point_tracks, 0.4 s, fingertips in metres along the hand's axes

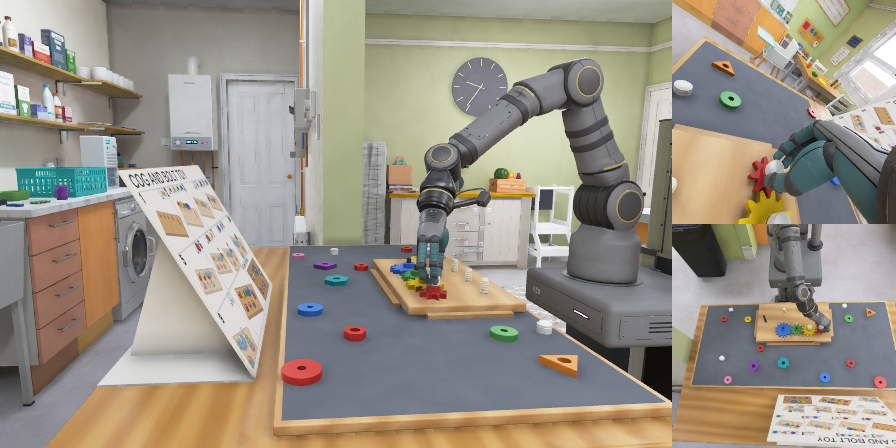R 167 88 761, 4 99 10, -50 11 -86, 18, tips 13 21 105, 18 52 106, 3 51 105. Base. Camera 265, 1 -99 -14
0: (431.8, 204.1, 0.749)
1: (436.8, 272.4, 0.777)
2: (429.9, 277.0, 0.745)
3 thumb: (0.013, 0.021, 0.105)
4 index: (0.018, 0.052, 0.106)
5 middle: (0.003, 0.051, 0.105)
base: (0.000, 0.000, 0.000)

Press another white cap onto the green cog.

0: (438.1, 189.8, 0.723)
1: (446.3, 260.2, 0.757)
2: (433.6, 266.3, 0.712)
3 thumb: (0.013, 0.014, 0.105)
4 index: (0.018, 0.062, 0.106)
5 middle: (0.003, 0.063, 0.106)
